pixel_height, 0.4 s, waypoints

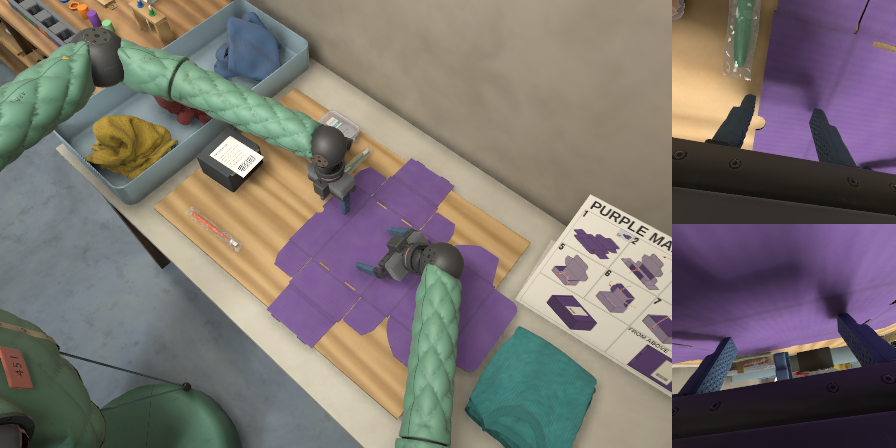R 83 1078 522, -57 66 49, -65 0 -76, 110. L -19 1070 648, 7 100 -6, 75 -9 -65, 60. Base. Camera 1108, -1 88 48, 100 1 0

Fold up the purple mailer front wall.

R374250014499500500500 L334204023500500500500
